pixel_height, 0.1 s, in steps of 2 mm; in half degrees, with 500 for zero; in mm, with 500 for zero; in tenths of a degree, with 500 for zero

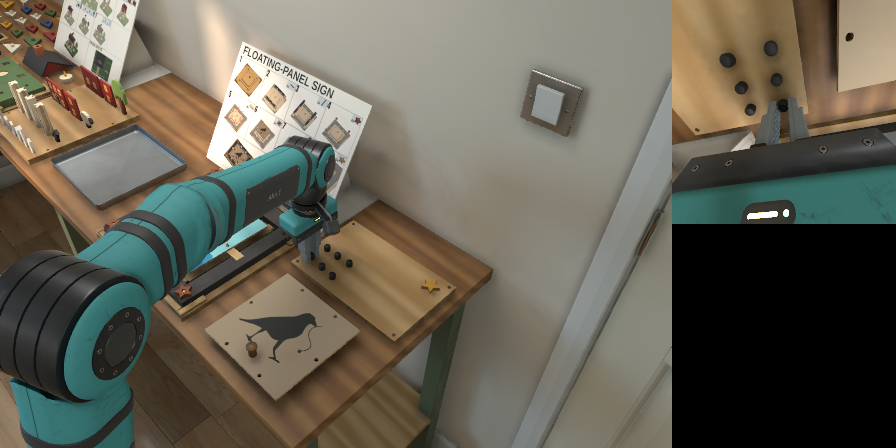R -49 810 820, 0 100 0, -71 -1 -70, 13. Base. Camera 1642, 0 67 75, 100 0 0

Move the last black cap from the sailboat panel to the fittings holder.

R309254413501500500513 B500500500
